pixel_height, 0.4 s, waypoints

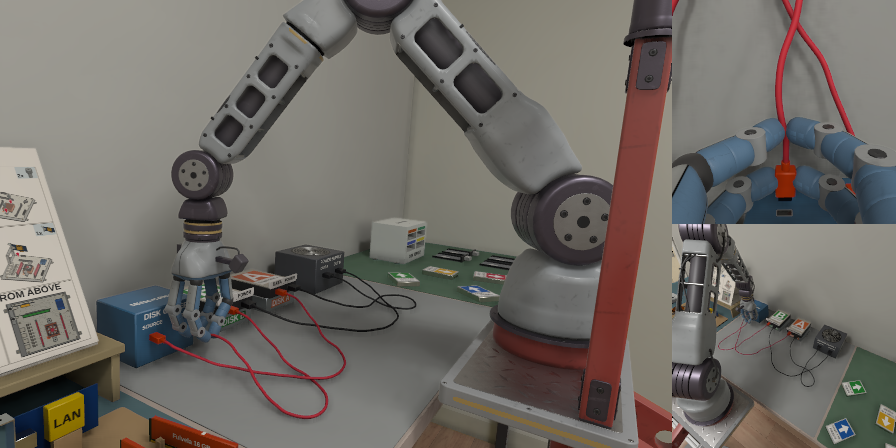R -203 293 711, 1 100 -1, -50 0 -87, 0, tips 18 -6 146, 18 9 147, -18 13 146, -18 -12 146. Base. Camera 346, 1 15 99, 100 -6 0

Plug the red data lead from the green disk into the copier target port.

R198328052506497510500t500527483i500461474m500463476r500536478 B500499500
